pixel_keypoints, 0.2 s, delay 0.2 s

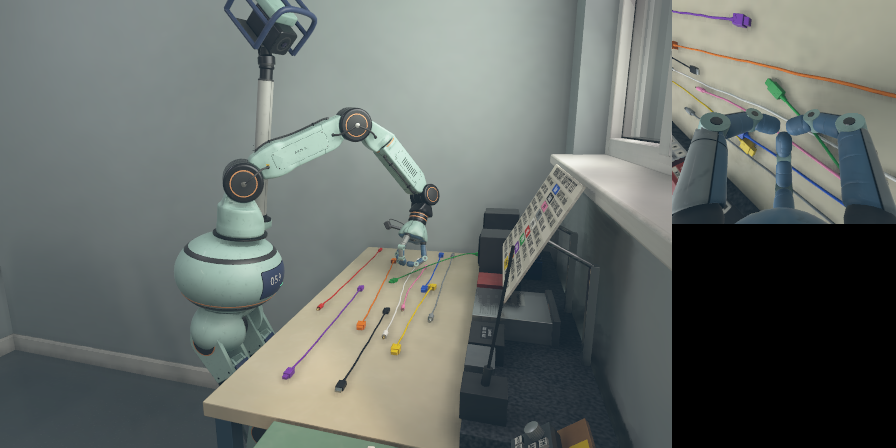R 219 134 1463, -31 91 -28, 49 40 77, 8, tips 0 -13 130, 10 6 130, -10 6 130. Base. Camera 487, -3 -98 -21

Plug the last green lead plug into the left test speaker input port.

R573519490559567490565573494t500497502i504502503m496502502 B500500500
